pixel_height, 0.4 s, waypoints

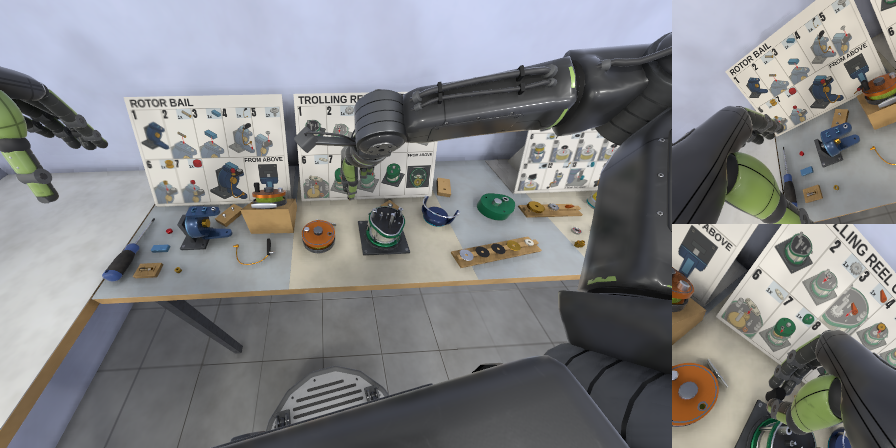R 34 335 396, 0 100 -1, -10 1 99, 9, tips 15 33 125, 24 57 126, 6 57 126, -10 40 61, -21 40 55. L -341 167 250, 0 100 0, 22 0 -98, 96, tips 15 12 123, 21 -106 124, 4 -106 125, -13 -107 122, -28 -104 102. Base. Camera 495, 0 75 66, 100 0 0

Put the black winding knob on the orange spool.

R330215095500493500491t501506498i500497499m500497499r500500500l500500500 L071162328 B500500500
